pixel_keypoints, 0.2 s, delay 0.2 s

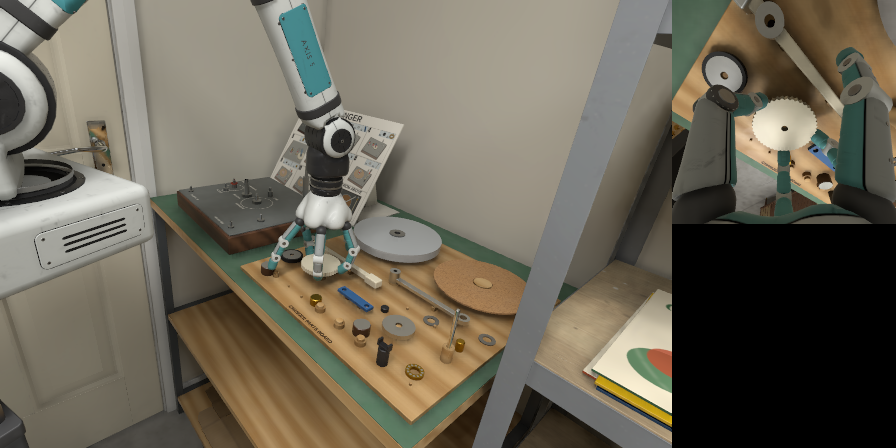R -31 75 781, -8 91 41, 53 39 -75, 72, tips 0 -43 146, 90 -29 145, 26 35 146, -27 36 146, -91 -30 145. Base. Camera 436, 8 -91 -41

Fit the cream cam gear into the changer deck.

R476413519462487506484508529t500512497i499500500m493492498r507489497l501500501 B500500500
